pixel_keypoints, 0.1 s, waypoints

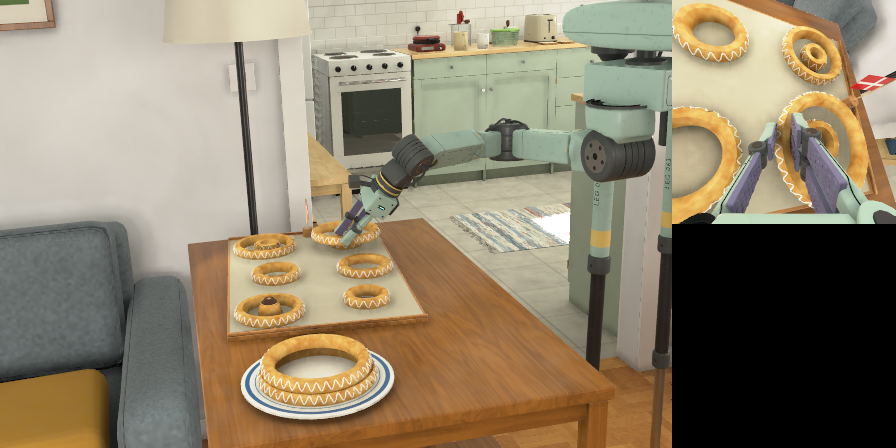R 26 24 1816, -57 70 44, -11 -59 80, 18. Base. Camera 614, -5 -96 -29

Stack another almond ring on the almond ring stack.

R550437476519500479517488476 B500500500
